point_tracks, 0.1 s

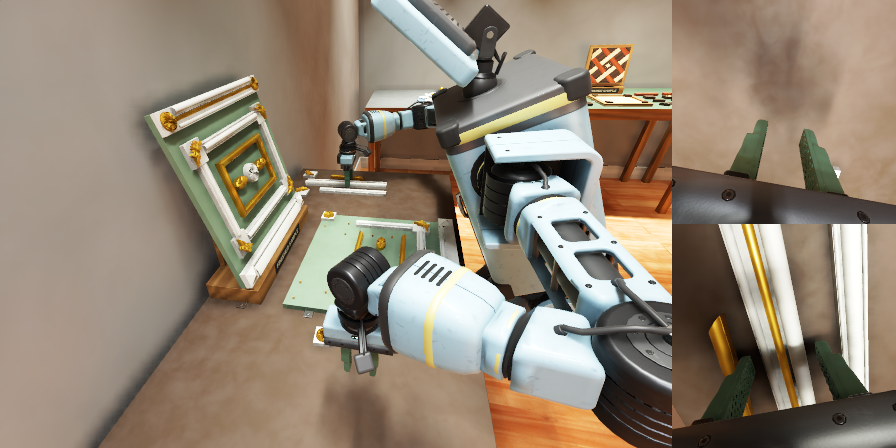R 55 -189 1387, 4 84 55, -19 55 -82, 63. L 43 251 576, 5 84 54, -97 -8 21, 34. Base. Camera 623, -5 -84 -54
0: (347.2, 152.0, 1.321)
1: (349.4, 174.7, 1.420)
2: (346.3, 183.1, 1.353)
10: (358.9, 318.4, 0.510)
11: (344.5, 361.6, 0.581)
12: (374.7, 366.9, 0.570)
base: (0.000, 0.000, 0.000)

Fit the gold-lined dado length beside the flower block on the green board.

0: (347.3, 153.4, 1.324)
1: (349.5, 176.0, 1.424)
2: (346.3, 184.4, 1.356)
10: (358.9, 318.4, 0.510)
11: (344.5, 361.5, 0.581)
12: (374.6, 366.8, 0.570)
